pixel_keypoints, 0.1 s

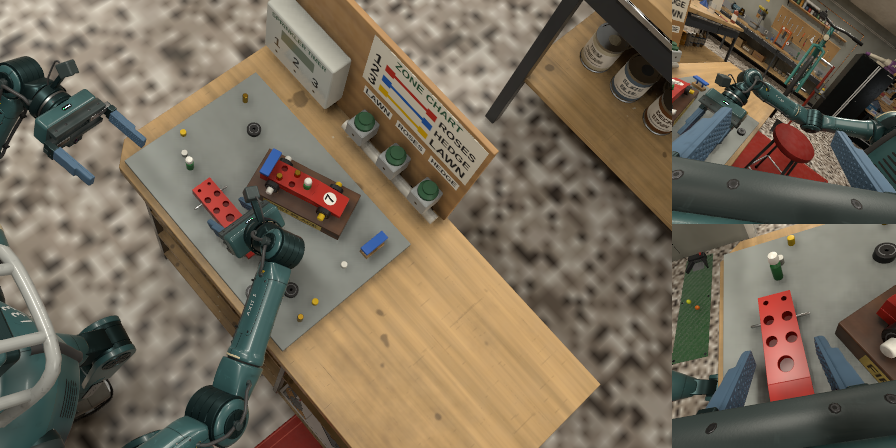R -209 -19 1450, -56 -30 78, 75 -58 32, 66. L -366 -110 1221, 77 64 -5, -52 57 -64, 110. Base. Camera 1420, 12 -33 -94

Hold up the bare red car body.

R421515510375506510409468510 L224331500 B500500500
